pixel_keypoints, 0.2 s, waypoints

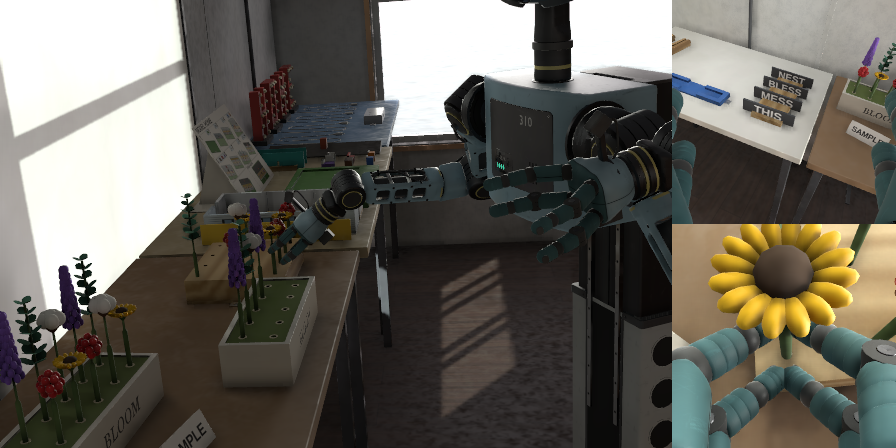R -125 66 2014, -69 63 35, 20 -30 93, 3, tips 19 -9 130, 19 10 131, -19 5 130, -19 -5 130. L 213 -8 1044, -93 35 -11, -25 -39 89, 112, tips 19 66 131, 19 -66 131, -19 -66 131, -19 66 131. Base. Camera 752, -8 -95 -29

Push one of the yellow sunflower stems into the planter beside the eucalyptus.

R479476496441528498443525495t500517492i500474485m500478487r500522487 L774436500 B500500500
